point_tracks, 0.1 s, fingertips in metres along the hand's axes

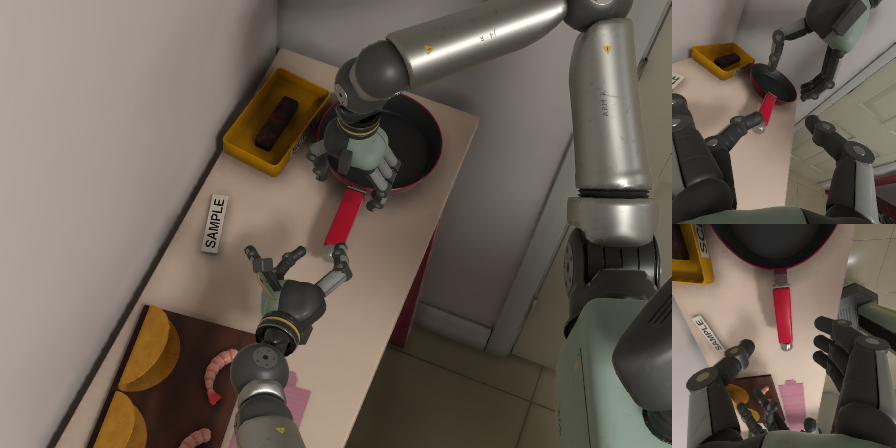R 21 -63 1696, -7 53 85, 94 32 -13, 69, tips 0 -44 145, 23 42 147, 0 43 146, -23 43 146. L -25 43 1619, 32 -65 69, 88 -8 -48, 49, tips 0 34 144, 23 -102 130, 0 -32 146, -23 -103 129. Base. Camera 2426, 7 -53 -85
0: (355.5, 134.1, 1.594)
1: (321.4, 171.9, 1.701)
2: (376.9, 190.5, 1.690)
3 thumb: (0.000, -0.044, 0.145)
4 index: (0.023, 0.042, 0.147)
5 middle: (0.000, 0.043, 0.146)
6 ring: (-0.023, 0.043, 0.146)
10: (288.7, 310.8, 1.536)
11: (338.3, 251.0, 1.603)
12: (297.0, 254.3, 1.636)
13 thumb: (0.000, 0.034, 0.144)
14 index: (0.023, -0.102, 0.130)
15 middle: (0.000, -0.032, 0.146)
16 ring: (-0.023, -0.103, 0.129)
base: (0.000, 0.000, 0.000)

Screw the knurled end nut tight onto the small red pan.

done
